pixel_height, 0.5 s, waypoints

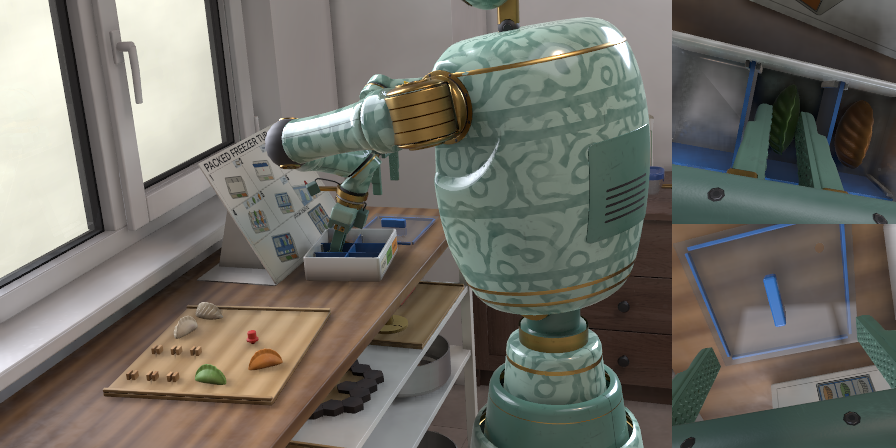R 65 616 2195, 0 100 0, -38 0 -92, 110. L -63 709 1996, -33 94 9, 25 0 97, 20. Base. Camera 740, -3 31 95, 100 9 0

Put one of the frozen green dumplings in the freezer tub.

R385181124 L334251032500500500506 B500500500
